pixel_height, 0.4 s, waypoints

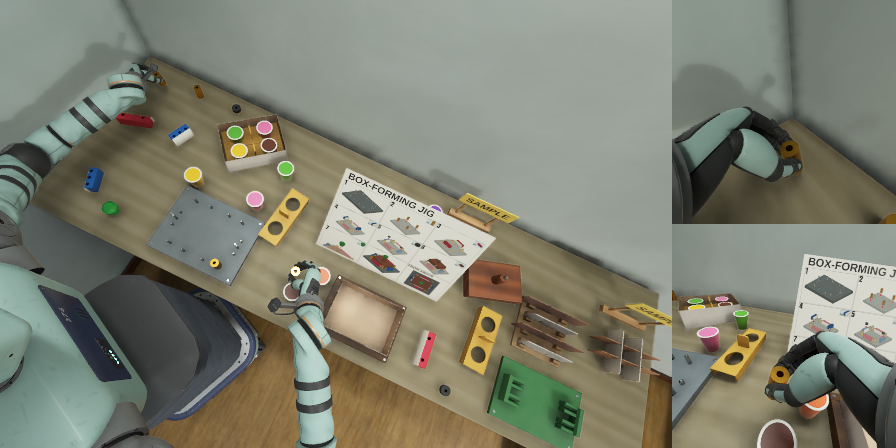R -10 836 139, -48 79 37, 61 0 79, 14, tips 13 24 104, 18 50 105, 4 52 105. L -458 897 744, 40 78 49, 78 0 -63, 15, tips 12 -26 104, 19 -54 105, 3 -53 106. Base. Camera 964, 10 95 30, 99 -11 0

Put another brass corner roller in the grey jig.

R295270128500500500486t502515496i499491496m500494498 L160093081499511500486t502484495i499510496m500506498 B500500500
